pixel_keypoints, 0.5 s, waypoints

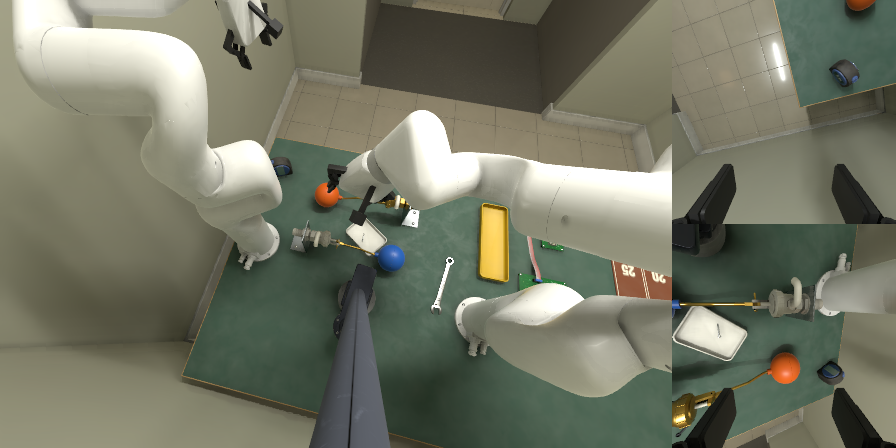R 32 -74 658, -40 26 88, -89 -35 -30, 89. L -214 -460 723, 8 36 93, -47 83 -28, 89. Camera 783, 0 -38 -92

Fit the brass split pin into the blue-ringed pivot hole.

done
